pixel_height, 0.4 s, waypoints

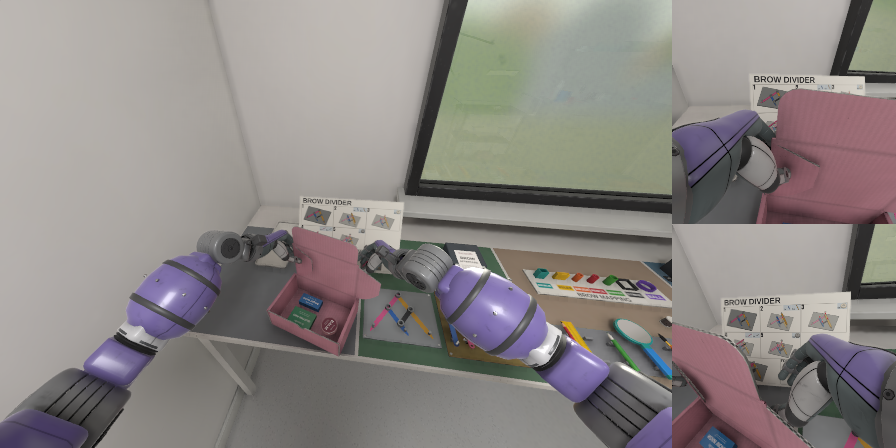R 66 477 400, -60 79 12, 23 3 97, 36, tips 15 22 124, 21 73 125, 4 73 125, -13 73 122. L -103 476 427, 61 79 -3, -5 0 -100, 0, tips 11 -41 122, 21 -54 124, 4 -59 125, -13 -62 123. Base. Camera 635, 0 64 77, 100 0 0

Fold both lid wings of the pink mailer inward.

R352264157500500500464t502527493i499485497m501491498r500494500 L299257159500499500499t504481492i499510496m500510495r501505498
